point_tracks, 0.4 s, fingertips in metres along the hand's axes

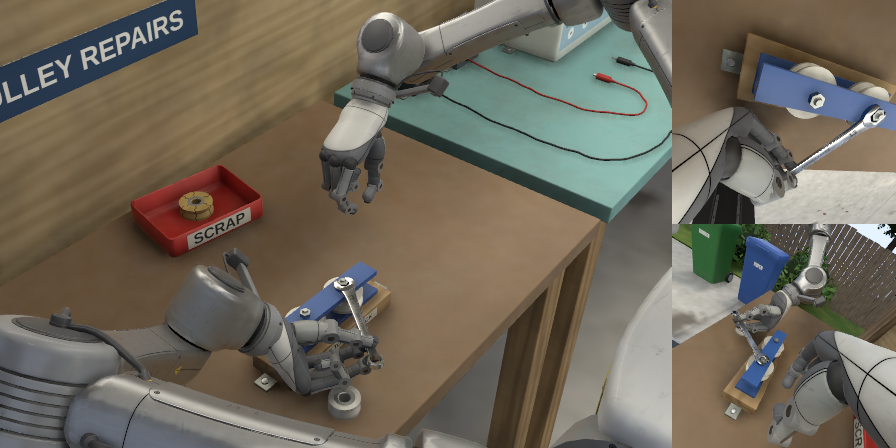R 35 -27 1222, 6 86 50, -62 43 -66, 10, tips 17 32 122, 18 70 124, 7 47 80, -11 44 71. L 39 159 1083, 97 -5 25, 11 -81 -58, 0, tips 17 -42 133, 25 -57 136, 6 -57 135, -11 -46 60. Base. Camera 861, 1 -79 -61
0: (354.6, 128.1, 1.162)
1: (365.3, 200.0, 1.232)
2: (352.6, 208.7, 1.212)
3 thumb: (0.017, 0.032, 0.122)
4 index: (0.018, 0.070, 0.124)
5 middle: (0.007, 0.047, 0.080)
6 ring: (-0.011, 0.044, 0.071)
10: (273.2, 355.7, 1.053)
11: (366.4, 341.4, 1.077)
12: (364.4, 352.7, 1.089)
13 thumb: (0.017, -0.042, 0.133)
14 index: (0.025, -0.057, 0.136)
15 middle: (0.006, -0.057, 0.135)
16 ring: (-0.011, -0.046, 0.060)
base: (0.000, 0.000, 0.000)

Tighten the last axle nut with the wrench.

0: (354.7, 128.2, 1.161)
1: (365.4, 200.1, 1.231)
2: (352.6, 208.8, 1.211)
3 thumb: (0.017, 0.031, 0.122)
10: (285.5, 361.3, 1.042)
11: (377.4, 342.0, 1.072)
12: (375.4, 353.4, 1.084)
13 thumb: (0.012, -0.054, 0.129)
14 index: (0.024, -0.048, 0.132)
15 middle: (0.006, -0.051, 0.132)
